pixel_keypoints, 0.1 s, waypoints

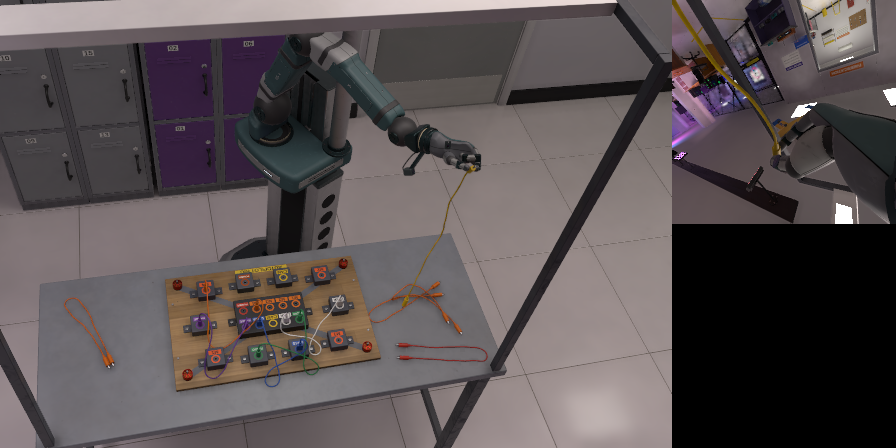R 312 -131 1682, 16 45 -88, 99 -4 16, 1, tips 14 35 124, 16 58 125, 7 44 64. Base. Camera 1846, 10 -63 -77

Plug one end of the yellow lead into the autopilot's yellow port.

R619378491632405491638405491t501504499i501496499m500501500 B501500500
